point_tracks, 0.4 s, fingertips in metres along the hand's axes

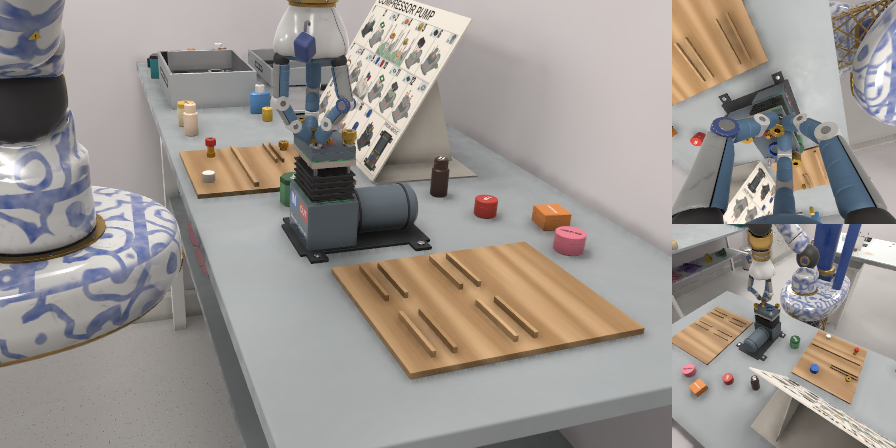R -32 -114 862, -3 92 39, -84 -24 49, 8, tips 0 -16 145, 5 2 145, -13 8 145. Base. Camera 406, 3 -92 -40
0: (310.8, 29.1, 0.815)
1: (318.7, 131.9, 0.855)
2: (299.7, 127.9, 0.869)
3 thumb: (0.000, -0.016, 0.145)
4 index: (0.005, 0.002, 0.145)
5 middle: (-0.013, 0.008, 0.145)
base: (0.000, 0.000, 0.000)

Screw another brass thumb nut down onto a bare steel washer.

0: (311.3, 28.3, 0.823)
1: (310.5, 130.4, 0.861)
2: (309.2, 126.0, 0.879)
3 thumb: (0.000, -0.006, 0.140)
4 index: (-0.003, -0.001, 0.140)
5 middle: (-0.003, -0.002, 0.139)
